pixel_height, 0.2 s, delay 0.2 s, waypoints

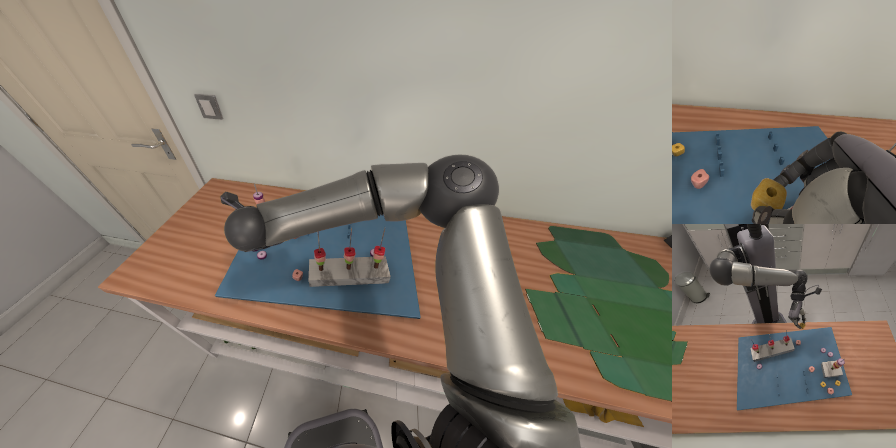R -120 400 375, -32 86 39, 78 0 62, 10, tips 13 24 104, 13 54 105, 6 37 53, -8 36 47. Base. Camera 635, 0 72 70, 100 0 0

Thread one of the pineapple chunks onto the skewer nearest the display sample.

R312221255500534499490t501515496i502487495m500500500r500499501 B500500500
